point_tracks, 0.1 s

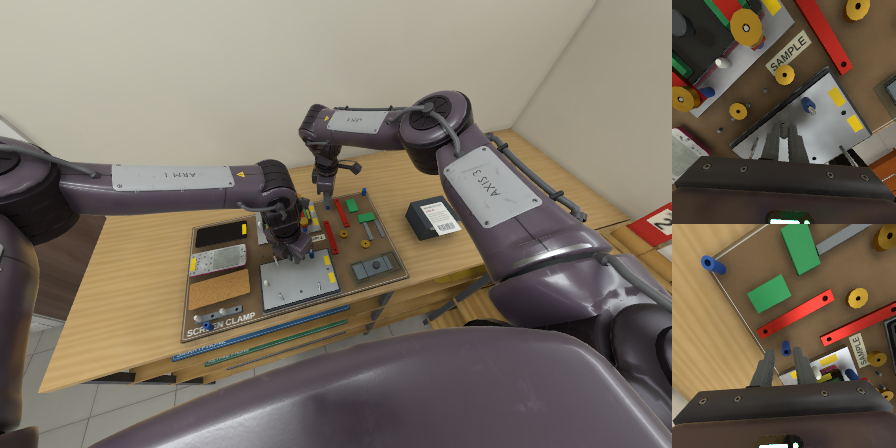R -27 -86 760, -1 59 81, -11 80 -59, 27. L -116 95 630, 0 59 81, 88 39 -28, 11. Base. Camera 625, 0 -59 -81
0: (326.0, 169.8, 0.663)
1: (327.9, 192.5, 0.774)
2: (326.0, 202.7, 0.746)
10: (286.4, 233.1, 0.533)
11: (298.3, 259.2, 0.625)
12: (289.3, 254.5, 0.634)
base: (0.000, 0.000, 0.000)

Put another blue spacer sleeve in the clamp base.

0: (325.9, 170.4, 0.663)
1: (327.8, 193.0, 0.774)
2: (325.9, 203.2, 0.746)
10: (286.0, 234.0, 0.533)
11: (296.3, 259.0, 0.627)
12: (290.5, 255.9, 0.633)
